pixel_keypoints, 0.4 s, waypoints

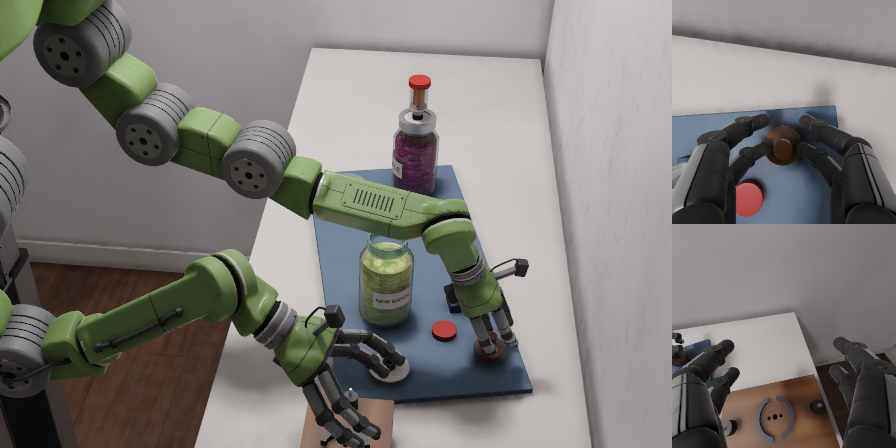R 52 227 1190, 79 60 16, -29 59 -75, 110, tips 18 -63 147, 18 63 147, -18 63 147, -18 -63 147. L 275 184 1533, 42 71 56, 1 61 -79, 32, tips 18 24 147, 18 -24 147, -18 -24 147, -18 24 147. Base. Camera 1143, 0 -79 -61

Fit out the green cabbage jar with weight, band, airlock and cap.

R467679500550708499525813502i500499500m500500500r500500500 L637589501663672505660651496t500492499i500511499m500509499r500489499 B500500500
